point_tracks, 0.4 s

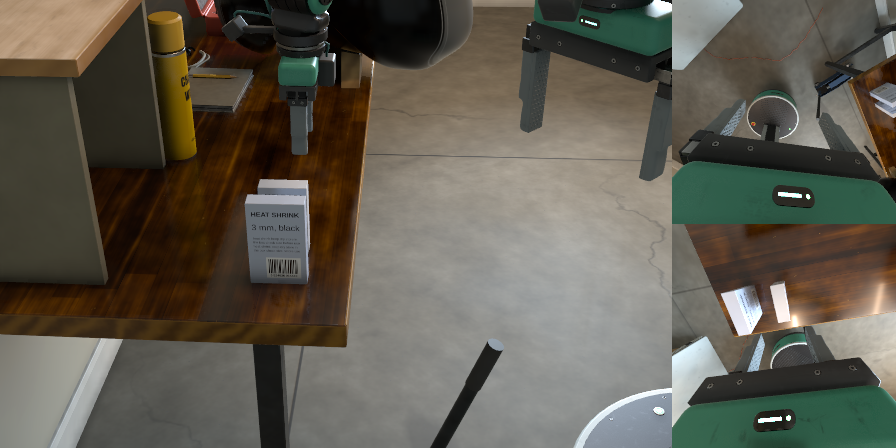R -46 -125 1220, 0 85 52, 7 -52 85, 62. L 213 -72 743, 2 85 53, -65 -39 65, 110. Camera 726, -1 -85 -53
0: (299.9, 49.9, 1.157)
1: (298.3, 146.0, 1.185)
2: (304.4, 120.3, 1.255)
10: (609.6, -2.8, 0.680)
11: (527.1, 113.6, 0.785)
12: (657.3, 164.4, 0.701)

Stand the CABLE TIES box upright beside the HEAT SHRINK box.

0: (306.9, 43.6, 1.152)
1: (305.3, 140.3, 1.180)
2: (310.9, 114.7, 1.249)
10: (609.4, -2.4, 0.680)
11: (526.7, 114.0, 0.785)
12: (656.9, 164.9, 0.701)
